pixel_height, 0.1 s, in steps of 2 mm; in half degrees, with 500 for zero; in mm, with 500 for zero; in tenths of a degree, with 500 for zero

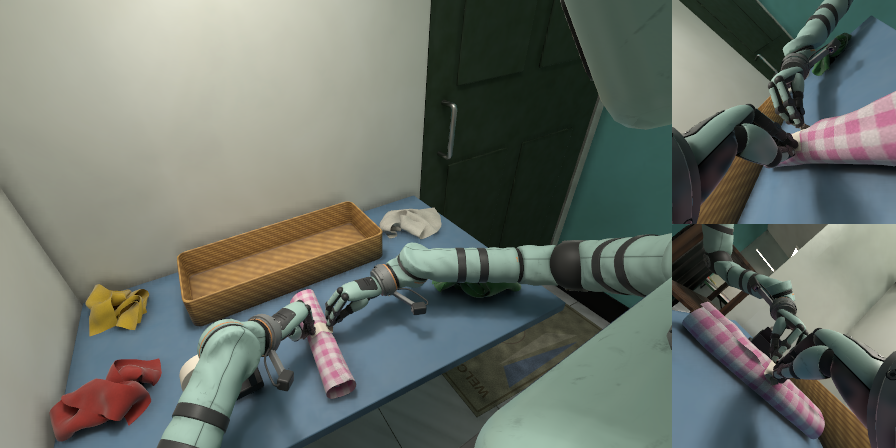R -51 543 466, -64 72 -27, -66 -70 -28, 0, tips 11 38 105, 14 44 106, 3 36 104. L -97 541 446, 19 92 34, -46 39 -80, 0, tips 11 -36 103, 19 -40 105, 3 -42 105. Base. Camera 1370, -5 56 83, 100 8 0

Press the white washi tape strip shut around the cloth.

R331323412500500500500t503518493i503486494m501496498 L308331413501500499500t502490497i498507497m501505498 B500500500
